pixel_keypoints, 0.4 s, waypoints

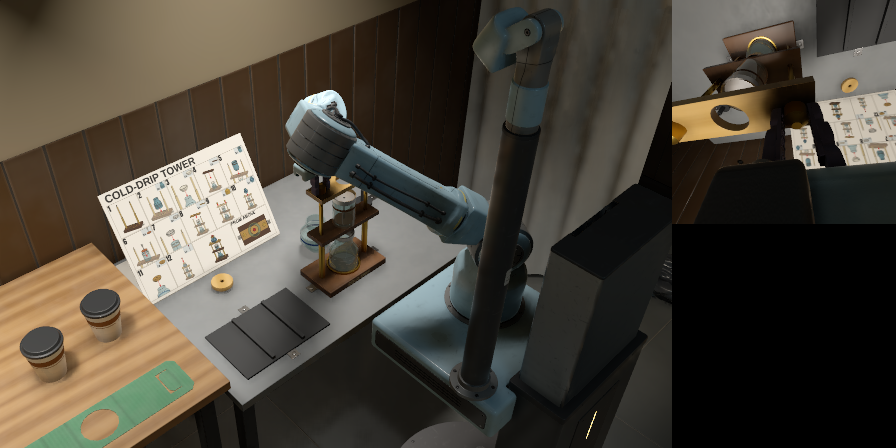R -26 -92 1663, 0 77 63, -72 44 -53, 24. Base. Camera 1285, 0 -78 -63

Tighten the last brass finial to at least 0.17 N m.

R487376498491439494484442503 B500500500
